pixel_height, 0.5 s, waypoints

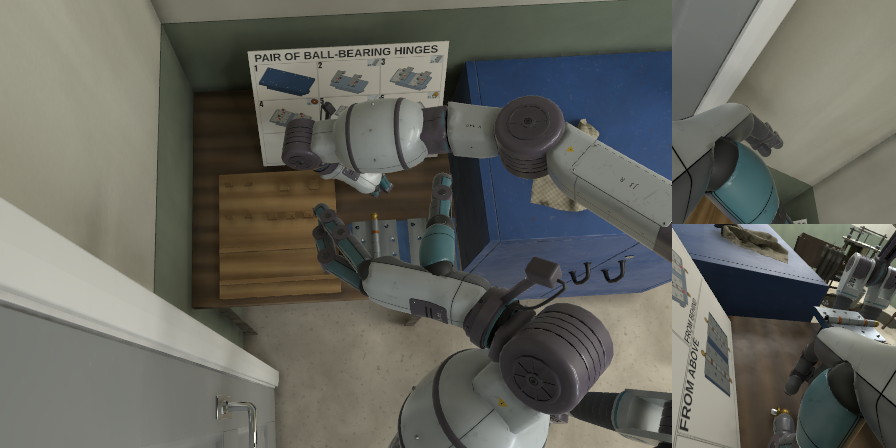R 64 1366 518, 10 98 19, 87 0 -49, 14, tips 24 34 133, 26 83 135, 8 54 93. L 54 678 228, -18 37 91, 96 -14 24, 119, tips 21 14 152, 30 -130 154, 6 -130 154. Base. Camera 1385, 0 96 29, 100 0 0

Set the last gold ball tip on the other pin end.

R363183000500500500501t500500500i500500500m500500500 L382203707500500500500t500500500m500500500 B500500500
